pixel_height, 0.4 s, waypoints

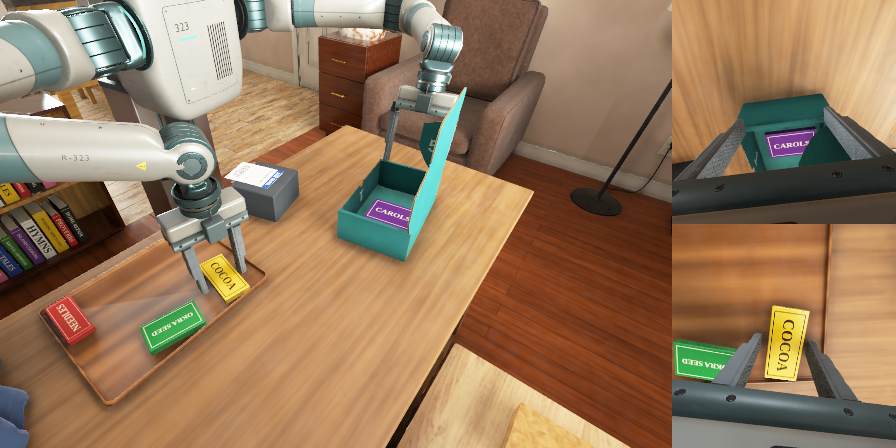R -205 505 429, 0 100 0, 75 0 66, 67. L 195 435 737, -12 96 -24, 90 0 -44, 118. Base. Camera 522, 1 66 76, 100 -2 0

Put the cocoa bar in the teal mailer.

R221275017500500500494 L410165075501500500501 B500500500
